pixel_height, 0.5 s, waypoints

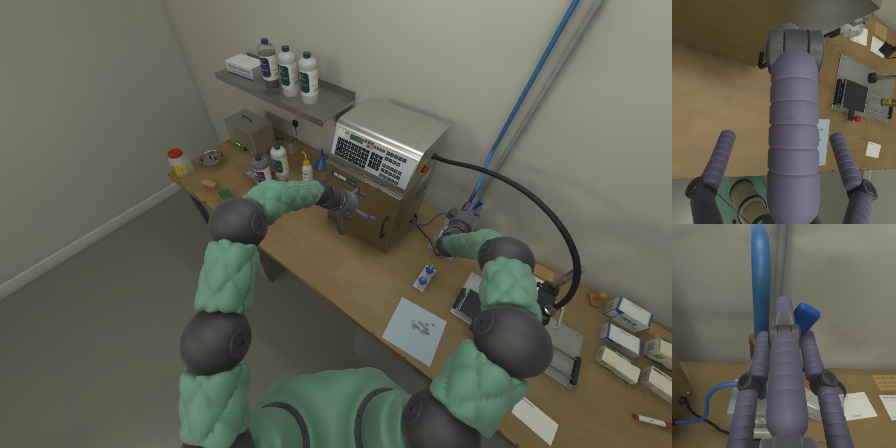R 531 760 686, 62 2 78, 63 -61 -49, 31. L 99 741 640, 62 72 32, 74 -67 6, 102. Camera 1121, 0 79 62, 100 0 0

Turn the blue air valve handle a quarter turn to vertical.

R467199365471498461469 L362210380
